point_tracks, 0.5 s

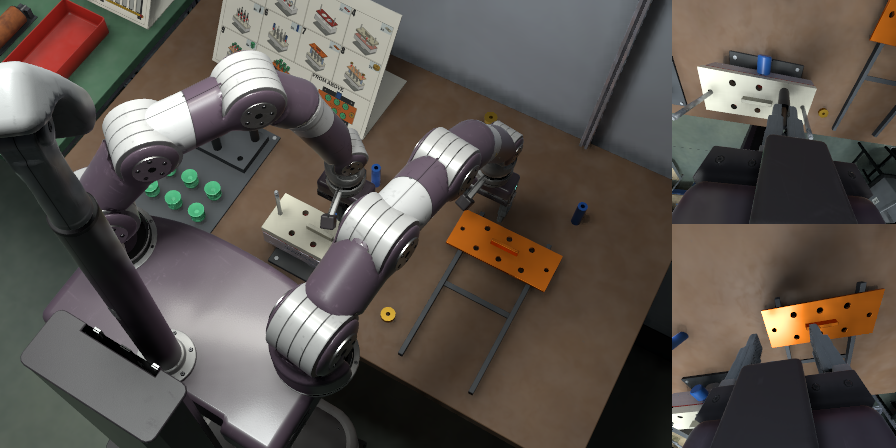R 294 -37 1667, 3 46 89, 86 44 -26, 70. L 21 -17 1579, 3 46 89, 86 45 -26, 9. Base. Camera 1573, -3 -46 -89
0: (491.4, 173.1, 1.561)
1: (462.7, 194.6, 1.678)
2: (503.5, 214.2, 1.655)
10: (345.1, 182.3, 1.472)
11: (352.9, 217.5, 1.575)
12: (339.8, 210.8, 1.582)
base: (0.000, 0.000, 0.000)

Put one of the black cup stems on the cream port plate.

0: (491.3, 173.1, 1.561)
1: (462.6, 194.6, 1.678)
2: (503.5, 214.2, 1.655)
10: (345.5, 182.6, 1.474)
11: (356.9, 219.7, 1.574)
12: (336.5, 209.2, 1.586)
